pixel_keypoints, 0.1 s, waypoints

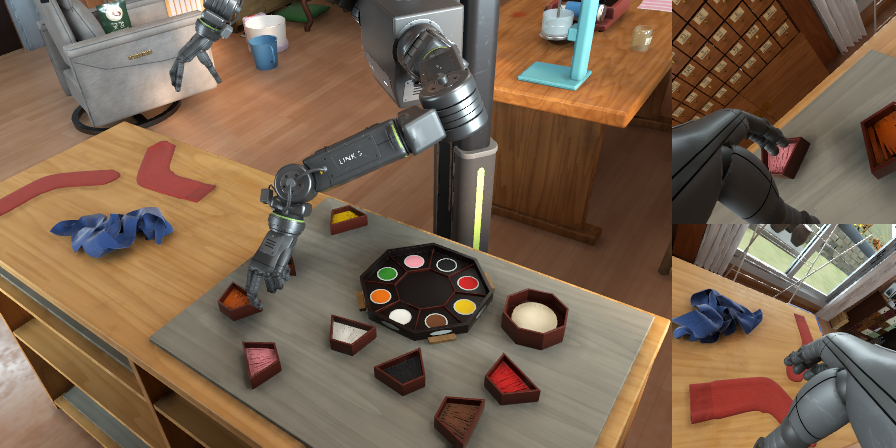R -334 -340 1429, 9 80 59, -96 22 -15, 81, tips 13 -10 103, 18 89 104, 3 90 105, -11 90 102, -24 88 86. L -117 118 1074, 9 80 59, 59 -52 61, 68, tips 13 1 104, 20 -79 105, 5 -79 105, -8 -34 56, -18 -33 50. Base. Camera 1681, -9 -80 -59

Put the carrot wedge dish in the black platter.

R350216500383283500341295500 L424518500451573501418618498t500500500i500501500m500500500r500500500l500500500 B504495421
